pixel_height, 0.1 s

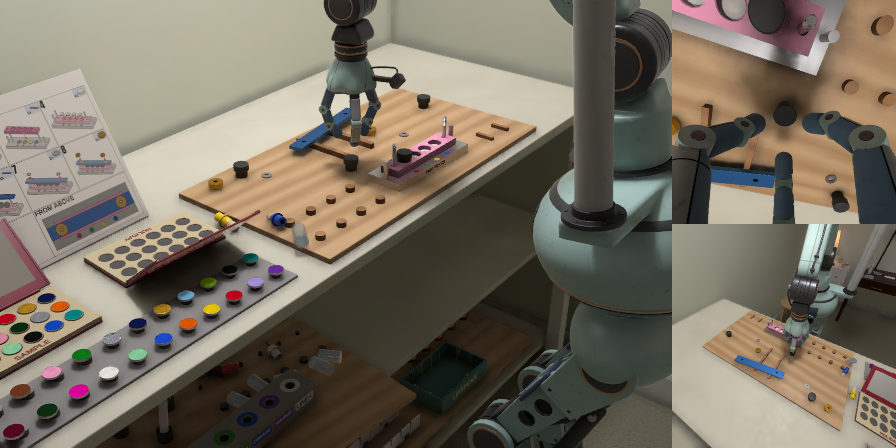R 20 690 1549, 0 100 0, -79 0 -61, 40, tips 0 -28 147, 24 14 147, -24 14 147. Base. Camera 779, -1 50 87, 100 1 0

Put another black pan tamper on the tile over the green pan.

R351133086501499501501i500500500m500500500
